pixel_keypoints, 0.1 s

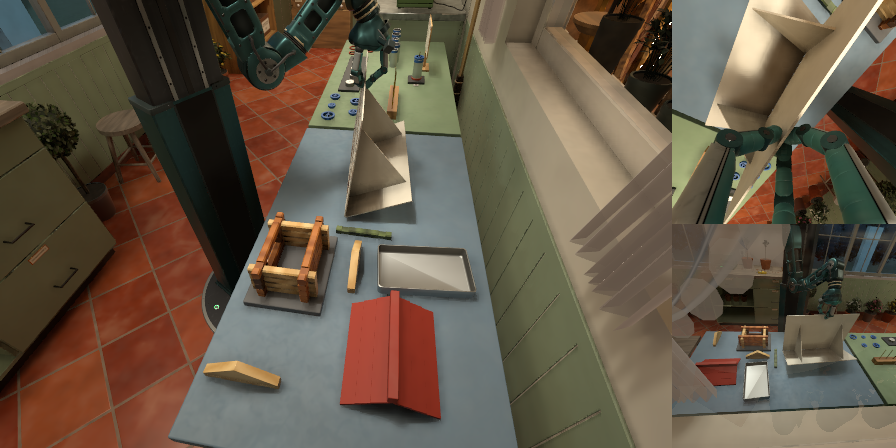R 71 -373 871, -8 69 72, -99 -12 0, 0, tips 0 -11 149, 6 3 147, -5 3 147. Base. Camera 666, -3 -70 -71

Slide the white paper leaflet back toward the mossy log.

R533213499531290499520287499t500520488i481488484m520488484
